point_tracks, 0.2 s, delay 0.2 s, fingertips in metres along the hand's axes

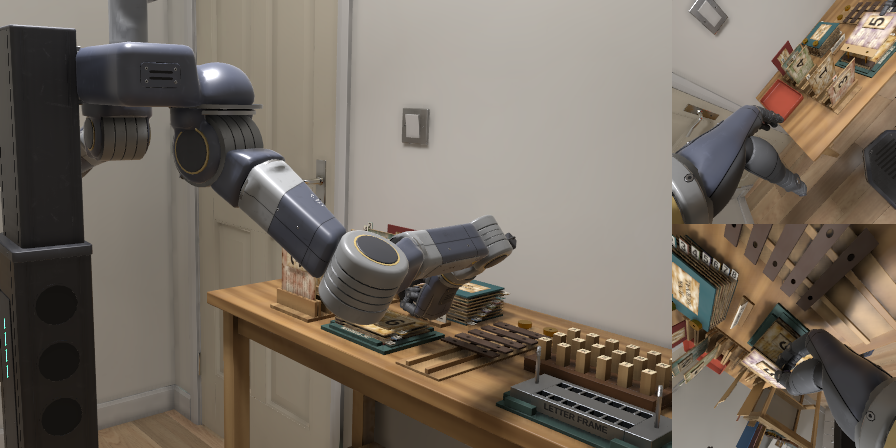R 127 117 1337, -61 -10 78, 10 97 20, 0, tips 16 41 123, 23 54 125, 6 52 125, -9 35 64, -21 41 53. L -269 -103 1592, -12 99 10, -92 -7 -39, 96, tips 15 12 123, 21 -106 124, 4 -106 125, -13 -107 122, -28 -104 102. Base. Camera 443, 2 -98 -18
0: (454.2, 299.0, 1.243)
1: (404.8, 282.0, 1.335)
2: (405.7, 292.6, 1.339)
3 thumb: (0.016, 0.041, 0.123)
4 index: (0.023, 0.054, 0.125)
5 middle: (0.006, 0.052, 0.125)
6 ring: (-0.009, 0.035, 0.064)
7 little: (-0.021, 0.041, 0.053)
10: (215.8, 119.6, 1.580)
11: (183.5, 172.8, 1.570)
12: (236.4, 177.8, 1.614)
13 thumb: (0.015, 0.012, 0.123)
14 index: (0.021, -0.106, 0.124)
15 middle: (0.004, -0.106, 0.125)
16 ring: (-0.013, -0.107, 0.122)
17 little: (-0.028, -0.104, 0.102)
base: (0.000, 0.000, 0.000)

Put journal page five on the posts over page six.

0: (453.9, 303.9, 1.245)
1: (404.6, 286.6, 1.337)
2: (405.5, 297.2, 1.341)
3 thumb: (0.018, 0.063, 0.114)
4 index: (0.021, 0.041, 0.118)
5 middle: (0.005, 0.037, 0.115)
6 ring: (-0.010, 0.036, 0.064)
7 little: (-0.021, 0.041, 0.052)
10: (215.8, 119.6, 1.580)
11: (183.5, 172.8, 1.570)
12: (236.4, 177.8, 1.615)
